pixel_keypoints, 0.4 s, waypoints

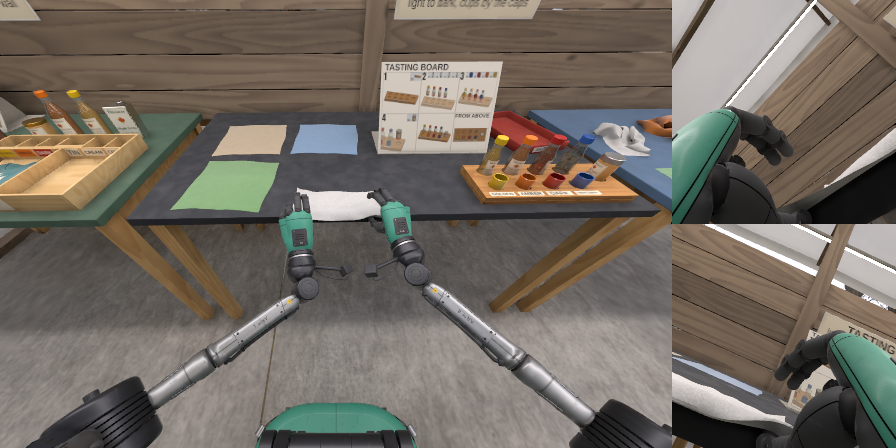R 100 -43 616, -32 -30 90, 0 -95 -32, 50, tips 15 14 125, 23 79 125, 6 79 125, -10 40 66, -21 39 59. L -94 -39 611, -20 -48 85, 1 87 49, 50, tips 15 -14 124, 23 -79 125, 7 -79 126, -10 -40 66, -22 -39 60. Base. Head 0 38. Camera 448, 0 -68 -73

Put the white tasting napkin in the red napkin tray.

R560491491535488491536455495t500499500i500500500r500500500l500500500 L468508490466489489464458495t500500500i501499500m500500500r500499499l500500500 B500500500
